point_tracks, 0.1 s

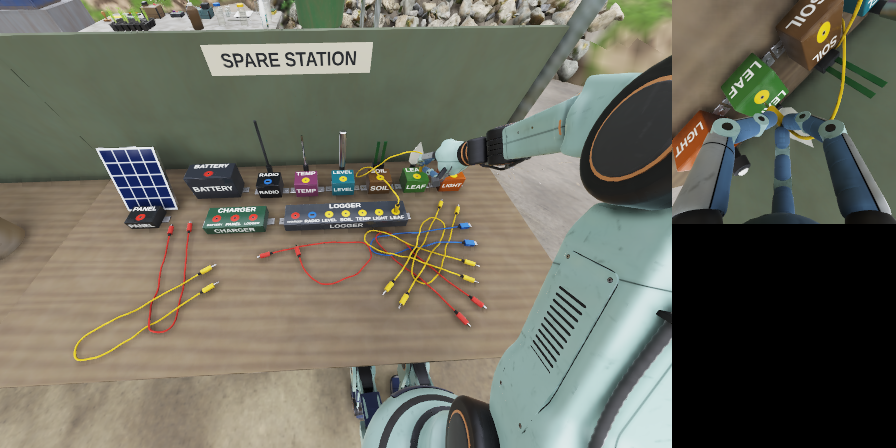R 277 -189 699, -31 -10 95, -31 -93 -20, 7, tips 0 -18 147, 9 2 144, -8 2 144. Base. Head -3 54. Camera 581, 0 -58 -81
0: (455.3, 155.3, 0.585)
1: (425.0, 166.5, 0.702)
2: (422.9, 158.0, 0.696)
3: (0.000, -0.018, 0.147)
4: (0.009, 0.002, 0.144)
5: (-0.008, 0.002, 0.144)
base: (0.000, 0.000, 0.000)
head: (-0.050, 0.949)

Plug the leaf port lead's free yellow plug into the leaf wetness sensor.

0: (454.4, 158.7, 0.592)
1: (423.5, 167.0, 0.707)
2: (422.2, 160.7, 0.702)
4: (-0.002, 0.001, 0.138)
5: (0.003, 0.001, 0.138)
head: (-0.052, 0.947)
